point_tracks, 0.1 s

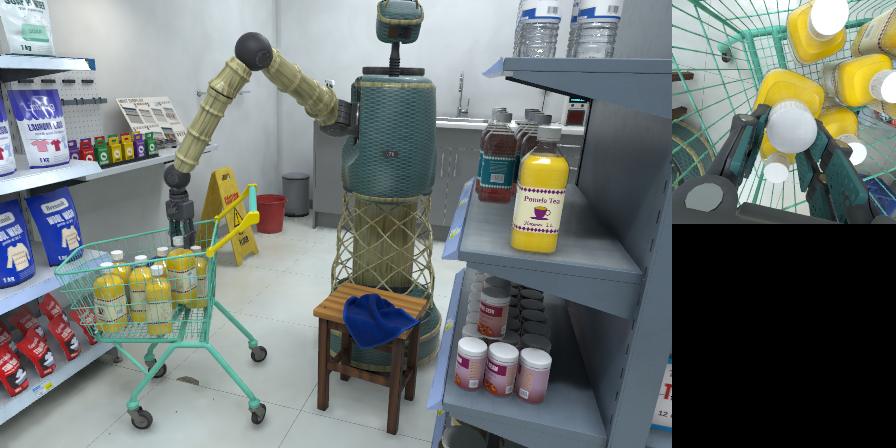R -537 60 1672, -2 95 31, -94 -12 32, 40. Base. Camera 1195, 2 -96 -29
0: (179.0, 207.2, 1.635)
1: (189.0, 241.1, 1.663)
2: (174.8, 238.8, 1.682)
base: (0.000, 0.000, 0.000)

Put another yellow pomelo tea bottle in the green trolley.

0: (180.1, 217.7, 1.648)
1: (188.7, 251.1, 1.675)
2: (176.9, 249.2, 1.692)
